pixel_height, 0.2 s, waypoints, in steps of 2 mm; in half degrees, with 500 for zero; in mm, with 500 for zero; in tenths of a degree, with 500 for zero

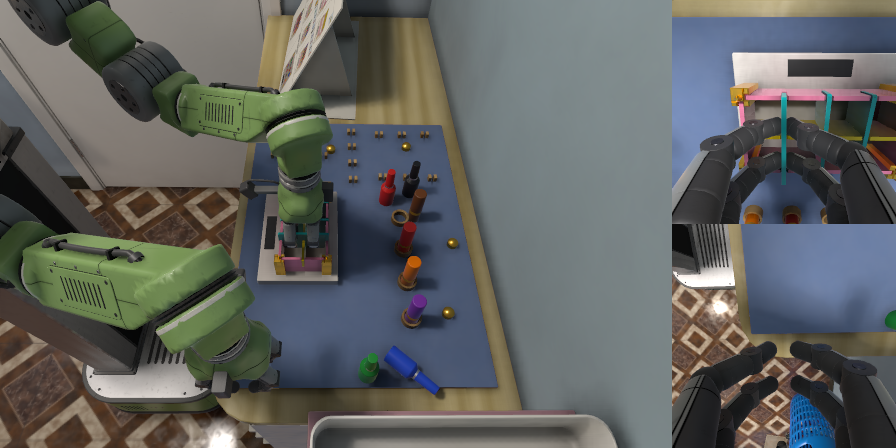R -110 572 138, 0 100 0, 100 0 1, 11, tips 18 -14 147, 18 13 146, -18 14 146, -18 -14 146. L -42 605 380, 0 100 -1, 1 1 100, 0, tips 18 6 146, 18 -7 145, -18 -6 146, -18 7 146. Base. Camera 1570, 2 83 55, 100 -2 0

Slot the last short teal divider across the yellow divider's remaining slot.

R244371499500500499501t500500500i500499500m500500500r500501500 L303238475t500471481i500538472m500540469r500461471
